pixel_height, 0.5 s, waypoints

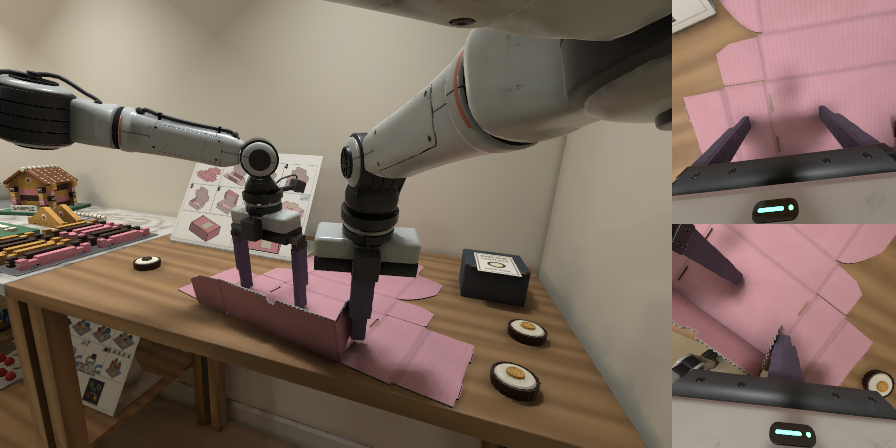R 44 267 437, 0 97 25, 100 2 -6, 0. L -113 285 586, 6 99 9, 85 0 -52, 128. Base. Camera 301, 1 24 97, 100 -4 0

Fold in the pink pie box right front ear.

R326332019487528505500 L270298000499501501501 B501500500
